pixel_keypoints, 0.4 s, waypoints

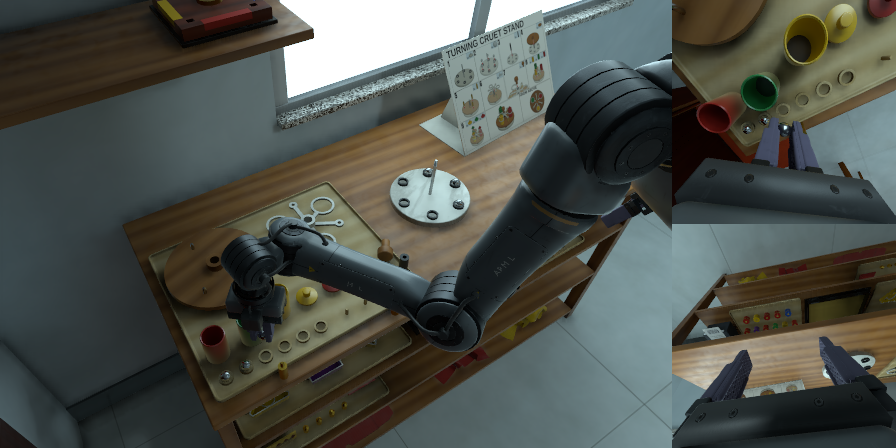R 631 -29 1092, -23 36 90, -84 39 -37, 94. L -139 203 940, -1 68 73, 99 10 -8, 18. Base. Camera 923, 0 -68 -73

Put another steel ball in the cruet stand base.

R830444500801465500769494500 L463522577471584569462578573 B500500500
